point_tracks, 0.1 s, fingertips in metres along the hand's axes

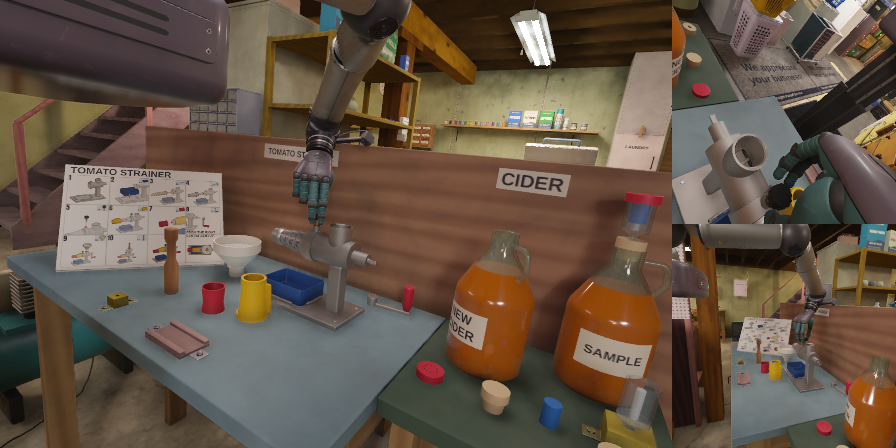R -38 -18 759, -10 97 21, -6 21 -98, 31, tips 15 24 125, 24 70 126, 7 70 126, -10 40 66, -21 39 59. Camera 1110, 9 -97 -21
0: (322.4, 156.8, 0.733)
1: (318.2, 212.3, 0.783)
2: (315.5, 216.7, 0.734)
3 thumb: (0.015, 0.024, 0.125)
4 index: (0.024, 0.070, 0.126)
5 middle: (0.007, 0.070, 0.126)
6 ring: (-0.010, 0.040, 0.066)
7 little: (-0.021, 0.039, 0.059)

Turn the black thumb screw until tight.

0: (322.2, 156.1, 0.735)
1: (311.3, 211.3, 0.780)
2: (323.6, 216.3, 0.740)
3 thumb: (0.015, 0.023, 0.125)
4 index: (0.024, 0.071, 0.126)
6 ring: (-0.010, 0.040, 0.065)
